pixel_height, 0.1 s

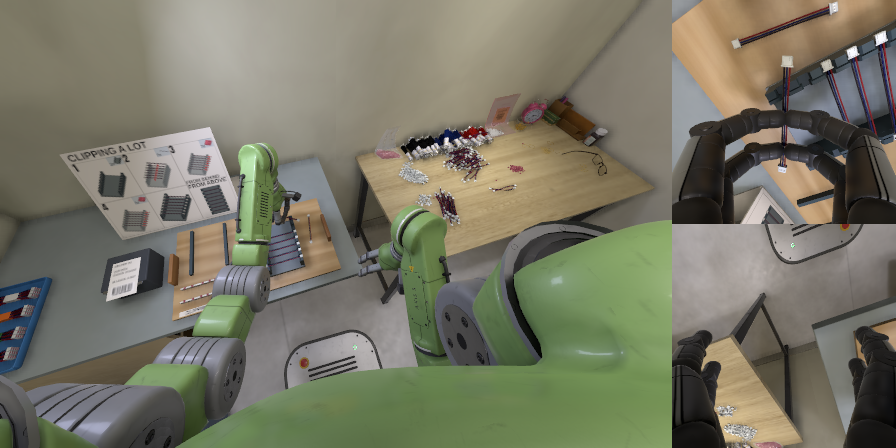R 148 598 228, 0 100 10, -100 0 3, 126, tips 18 -79 144, 18 78 144, -18 78 144, -18 -78 144. L -192 641 433, 0 100 1, -18 1 -98, 0, tips 18 7 130, 18 -6 129, -18 -8 131, -18 8 130. Base. Camera 710, 0 85 53, 100 0 0

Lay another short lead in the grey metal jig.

R388267112500500500500t500500500i500500500m500500500r500500500 L276218068499482500500t500499499i500503498m500505497r500496498
